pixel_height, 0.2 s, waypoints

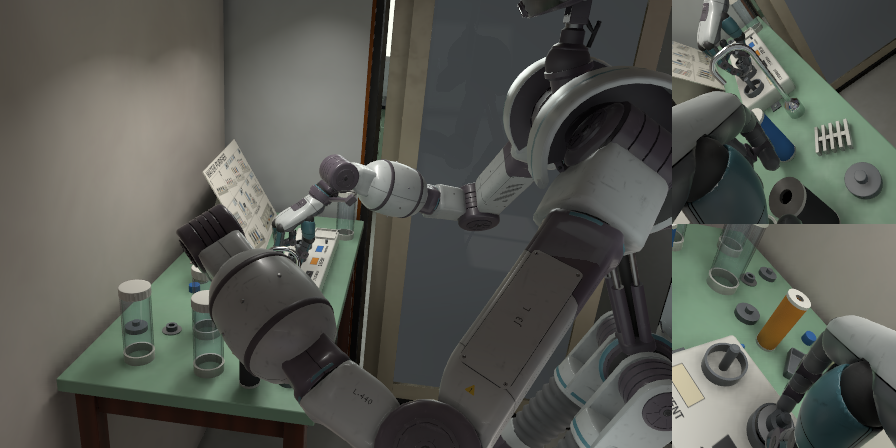R -81 587 1317, -4 100 0, -94 -4 -34, 7, tips 21 39 153, 24 77 155, 9 55 79. L -128 548 907, 0 100 0, -18 0 -98, 30, tips 24 -23 135, 24 -93 137, 9 -54 93. Base. Camera 663, 2 34 94, 100 -6 0

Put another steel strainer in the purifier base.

R290259077500500500493t501500500i500499500m500499501 L248328114500499500501t499501500i500501499m500500499 B500500500
